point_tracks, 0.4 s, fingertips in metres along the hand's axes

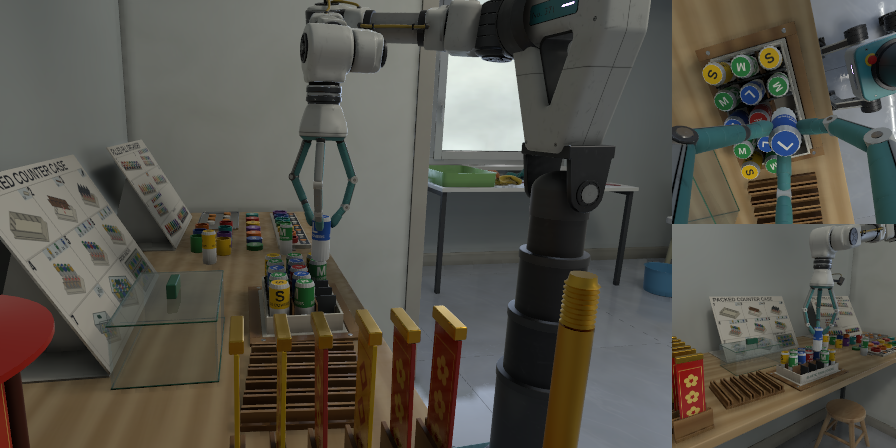R -26 -4 862, -3 98 21, 82 14 -55, 27, tips 0 -19 198, 18 10 199, -17 10 199. Base. Camera 349, 2 -98 -21
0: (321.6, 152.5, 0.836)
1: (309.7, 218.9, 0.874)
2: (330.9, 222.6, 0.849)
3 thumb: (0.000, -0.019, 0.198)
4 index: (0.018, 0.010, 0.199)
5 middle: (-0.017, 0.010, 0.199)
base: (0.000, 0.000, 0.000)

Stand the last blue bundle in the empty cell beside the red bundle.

0: (320.2, 169.3, 0.845)
1: (312.7, 235.3, 0.878)
2: (327.0, 237.8, 0.860)
3 thumb: (0.000, -0.008, 0.195)
4 index: (0.000, 0.001, 0.193)
5 middle: (0.000, 0.001, 0.193)
